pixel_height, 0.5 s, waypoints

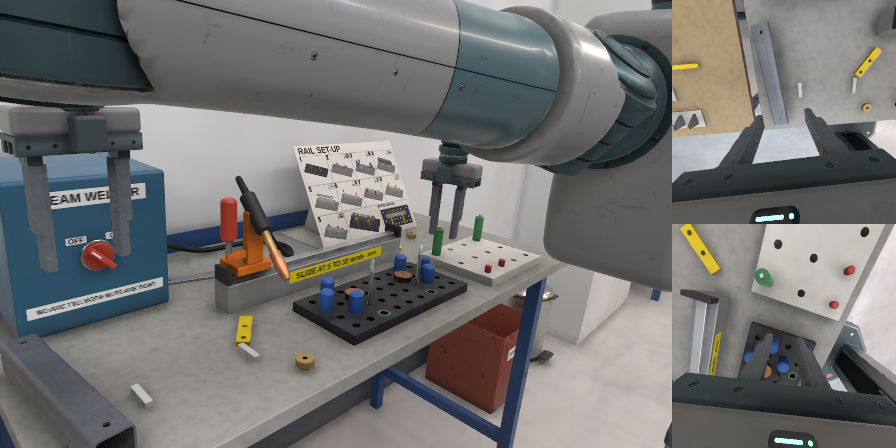R 276 324 1089, -1 100 0, 82 1 -58, 40. L -279 208 528, 1 100 -1, 67 0 74, 70. Base. Camera 444, 2 28 96, 100 -6 0

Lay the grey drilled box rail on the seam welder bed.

R469212162500500500500 L060340112501496502500 B500500500
